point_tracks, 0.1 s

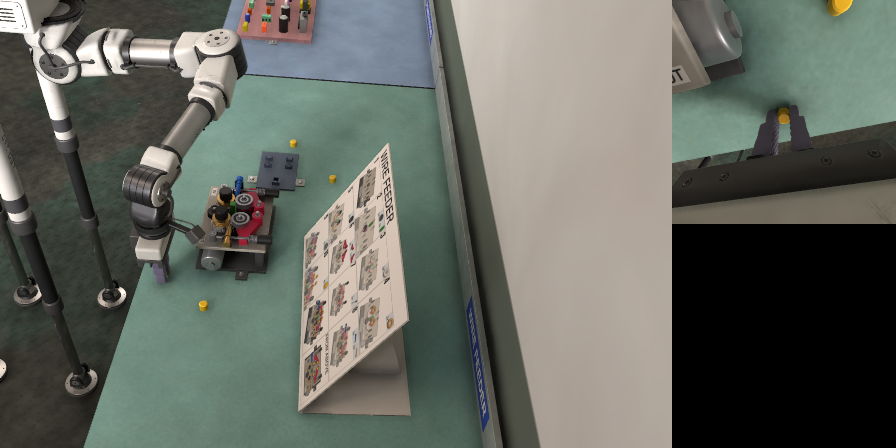R -343 96 1316, -5 72 69, -4 69 -73, 15. Base. Camera 1016, 7 -72 -69
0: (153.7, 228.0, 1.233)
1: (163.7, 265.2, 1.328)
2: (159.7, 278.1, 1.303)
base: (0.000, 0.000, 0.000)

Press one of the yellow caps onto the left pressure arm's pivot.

0: (152.9, 223.7, 1.226)
1: (162.2, 264.1, 1.315)
2: (159.9, 271.6, 1.301)
